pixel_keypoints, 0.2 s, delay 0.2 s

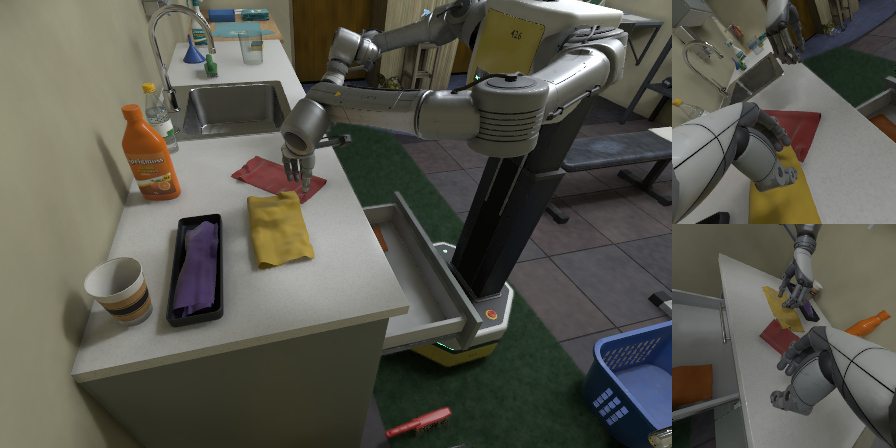R -19 -308 1075, -3 75 66, -49 56 -67, 33, tips 15 26 134, 24 75 135, 6 75 135, -11 76 131. L -84 -107 877, -3 74 68, 32 65 -69, 34, tips 14 -25 134, 24 -75 135, 6 -76 135, -12 -76 131. Base. Camera 1505, 3 -75 -66

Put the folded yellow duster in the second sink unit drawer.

R485286511487341504480348510t500500500i500499500 L446366520451439516449421517t500500500m500500500 B500500500
